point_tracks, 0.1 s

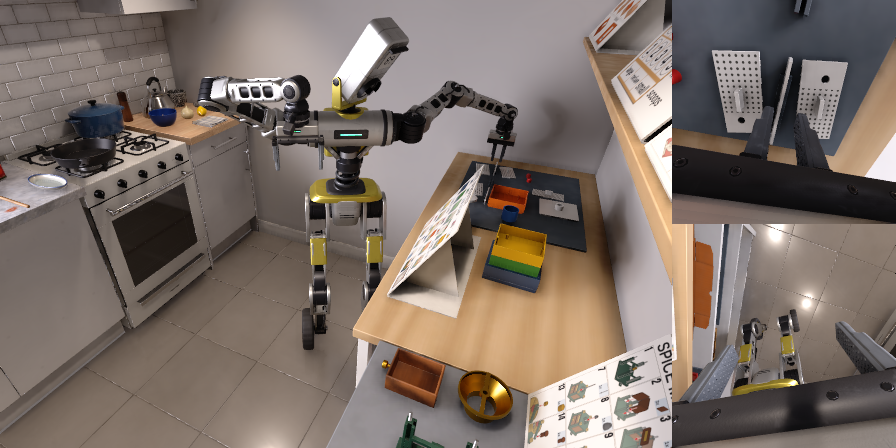R -104 -167 1103, 0 85 53, -100 3 -6, 110. L 723 -294 1752, -1 85 53, -90 -24 36, 24. Base. Camera 1632, 0 -85 -53
0: (296.3, 122.4, 1.039)
1: (321.4, 163.5, 1.107)
2: (275.3, 164.6, 1.099)
10: (502.1, 131.6, 1.688)
11: (490.6, 156.7, 1.760)
12: (500.9, 158.5, 1.743)
base: (0.000, 0.000, 0.000)

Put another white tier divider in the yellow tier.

0: (296.3, 122.4, 1.039)
1: (321.3, 163.5, 1.107)
2: (275.3, 164.7, 1.099)
10: (501.9, 132.2, 1.691)
11: (490.5, 157.2, 1.763)
12: (500.8, 158.9, 1.747)
